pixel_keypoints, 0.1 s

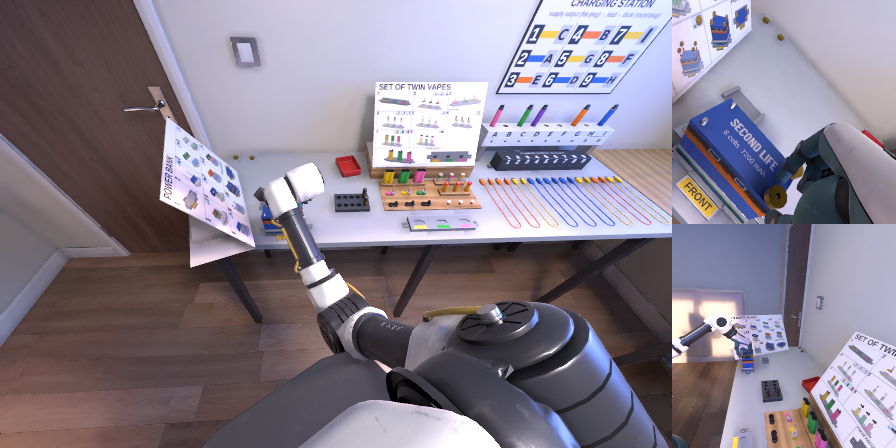R -117 -40 754, -2 64 76, -30 -73 61, 14, tips 13 27 124, 18 66 125, 7 45 78, -10 40 69, -21 39 62. Base. Head -32 47. Camera 646, 2 -66 -75

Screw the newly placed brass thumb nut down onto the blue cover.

R457434500463483504460475496t487507500i512493500r500500500l500500499 B500500500 E500500
